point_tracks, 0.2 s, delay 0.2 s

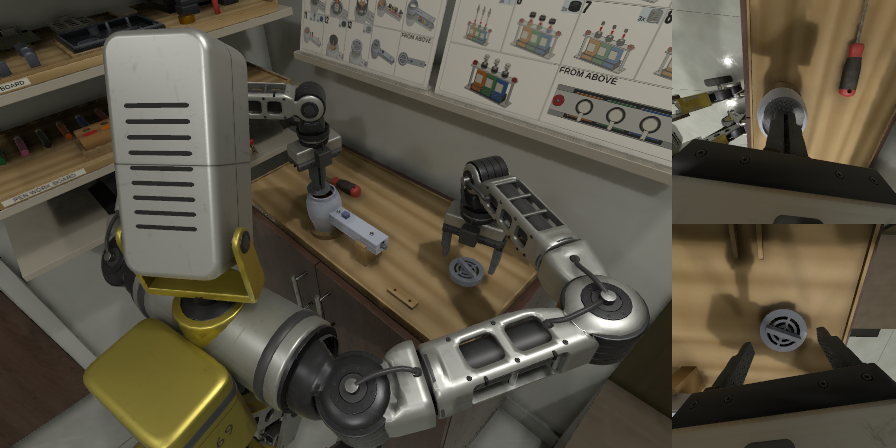R 276 72 807, 9 74 66, 82 32 -47, 88. L -41 -94 909, 5 70 72, 83 -42 36, 4. Base. Camera 683, -9 -74 -67
0: (476.7, 213.8, 0.727)
1: (443.0, 248.4, 0.832)
2: (494.0, 267.2, 0.781)
10: (313.0, 139.2, 0.823)
11: (321.8, 180.8, 0.914)
12: (313.2, 184.7, 0.905)
base: (0.000, 0.000, 0.000)

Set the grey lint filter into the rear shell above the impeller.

0: (476.6, 213.7, 0.727)
1: (443.0, 248.3, 0.832)
2: (493.9, 267.1, 0.782)
10: (314.1, 139.7, 0.823)
11: (322.1, 181.6, 0.913)
12: (314.7, 185.0, 0.905)
